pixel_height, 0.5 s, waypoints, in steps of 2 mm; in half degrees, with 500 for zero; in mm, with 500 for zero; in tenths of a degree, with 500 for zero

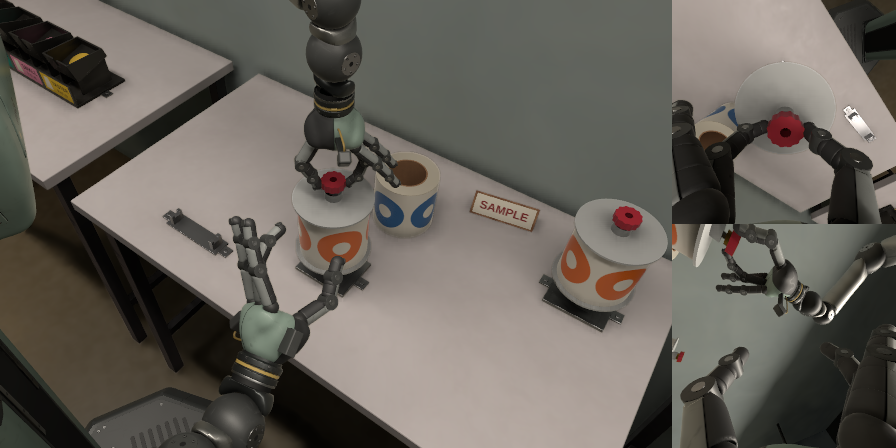R -37 572 460, 37 -42 82, -73 -68 -2, 84, tips 0 -51 145, 23 99 133, 0 50 147, -23 102 129. L -2 644 671, 0 100 -2, -100 0 -9, 35, tips 0 29 144, 23 -98 133, 0 -24 145, -23 -101 130. Base. Camera 1682, 0 75 66, 100 0 0

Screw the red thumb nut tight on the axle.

R306251555500500500501t500500500i500503497m500500500r500500500 L333180519500615497484t500486496i500510507m500517495r500512508 B500500500
